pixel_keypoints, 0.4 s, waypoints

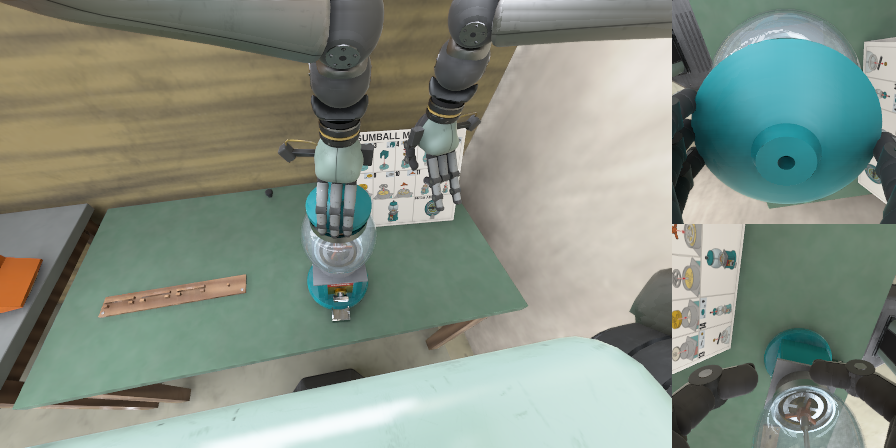R 192 -111 574, -1 60 80, 40 74 -55, 33, tips 0 -26 129, 23 98 133, 0 24 131, -23 100 132. L 6 -42 491, 0 61 80, 11 -79 60, 123, tips 0 73 144, 23 -65 147, 0 -69 147, -23 -64 146. Base. Camera 730, 0 -60 -80

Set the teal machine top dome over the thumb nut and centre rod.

R599357500577417497588437503t500500500i500504496m500500500r500504496 L501395512504436501498509521t500477504i500514503m500510503r500515502 B500500500
